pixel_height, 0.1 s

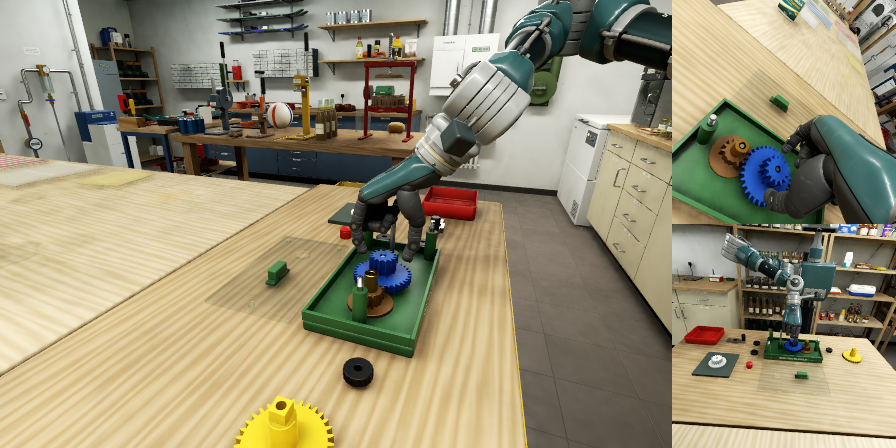R 67 218 445, 0 100 -1, -93 0 38, 32, tips 15 14 124, 15 79 126, 7 44 75, -10 40 66, -22 39 60. Base. Camera 290, 0 37 93, 100 1 0

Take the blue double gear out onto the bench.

R383257058500500500493t500505500i500495500m500500500l500500500 B500500500
